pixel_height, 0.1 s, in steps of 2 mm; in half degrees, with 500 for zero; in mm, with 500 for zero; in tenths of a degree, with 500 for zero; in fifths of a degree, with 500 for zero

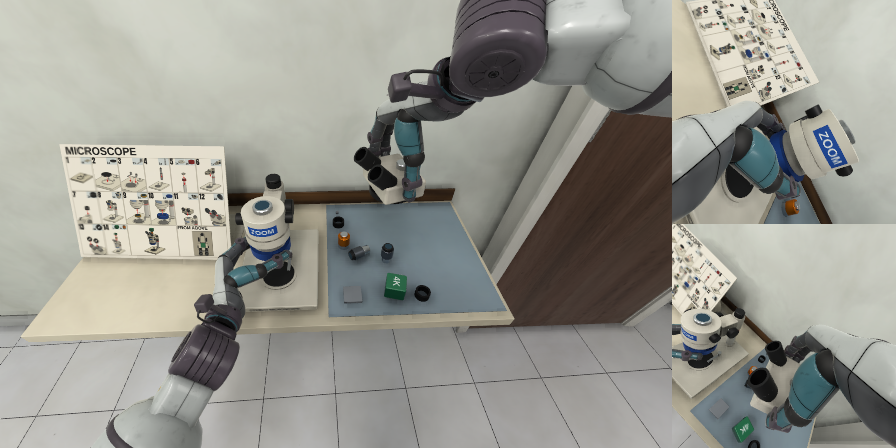R 102 277 432, 1 100 1, -30 0 95, 94, tips 21 2 153, 34 116 155, 9 116 154. L -150 483 440, 68 2 73, 73 -17 -67, 86, tips 20 -11 156, 34 -114 157, 9 -121 155. Base. Head -3 43. Camera 1351, 0 68 73, 100 0 0

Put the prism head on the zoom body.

R375169539500482501485t503538498i499481500m499482499 L269247434500500500485t501491501i499509501m500501500 B500500500
